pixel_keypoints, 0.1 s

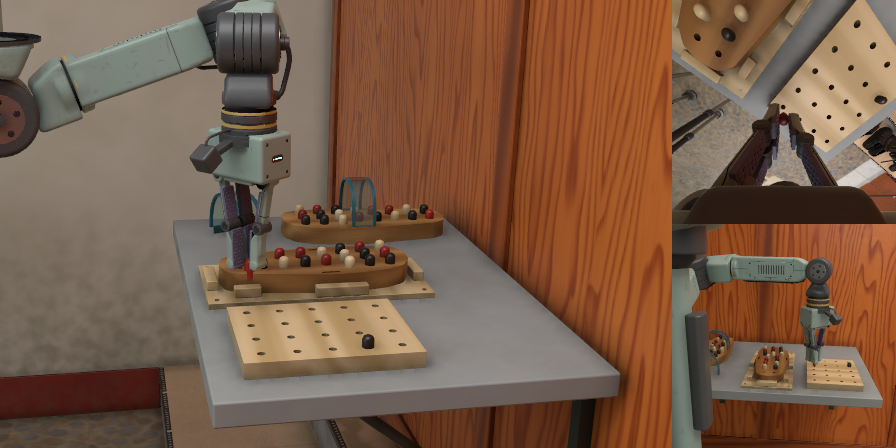R -102 34 1163, -2 96 28, 79 18 -58, 11. Camera 465, 3 -96 -29

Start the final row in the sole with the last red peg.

R409382539403521536416526542
